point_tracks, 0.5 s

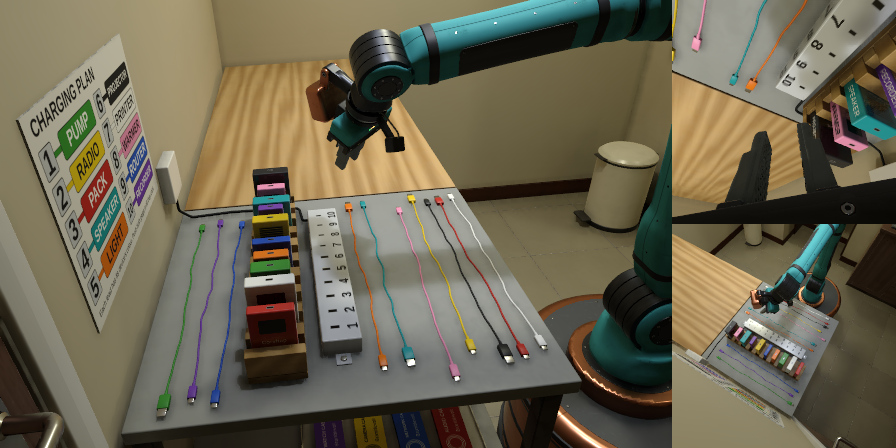R 22 -124 968, -20 50 84, -66 56 -50, 25. Base. Camera 1399, -4 -85 -53
0: (362.5, 112.6, 0.868)
1: (354.2, 150.5, 0.979)
2: (338.7, 162.5, 0.957)
base: (0.000, 0.000, 0.000)

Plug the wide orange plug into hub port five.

0: (358.4, 168.5, 0.970)
1: (359.2, 181.2, 1.091)
2: (338.8, 185.6, 1.084)
